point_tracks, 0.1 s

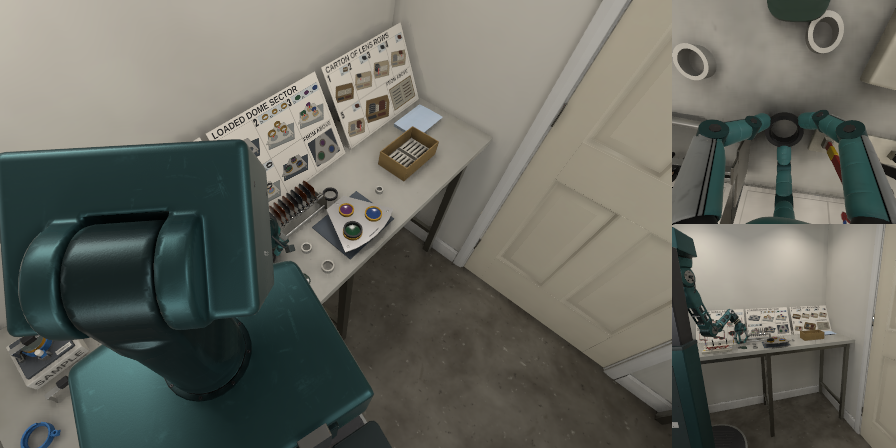R -198 93 1081, -2 57 82, -87 39 -29, 38, tips 0 -27 151, 24 14 151, -24 14 151. Base. Camera 965, 2 -57 -82
0: (261.1, 232.5, 0.982)
1: (276.3, 250.8, 1.089)
2: (257.9, 259.1, 1.072)
3: (0.000, -0.027, 0.151)
4: (0.024, 0.014, 0.151)
5: (-0.024, 0.014, 0.151)
base: (0.000, 0.000, 0.000)

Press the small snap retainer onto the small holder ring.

0: (259.9, 227.7, 0.964)
1: (273.2, 247.8, 1.068)
2: (259.0, 254.1, 1.056)
3: (0.000, 0.004, 0.134)
4: (-0.015, -0.008, 0.123)
5: (0.015, -0.008, 0.123)
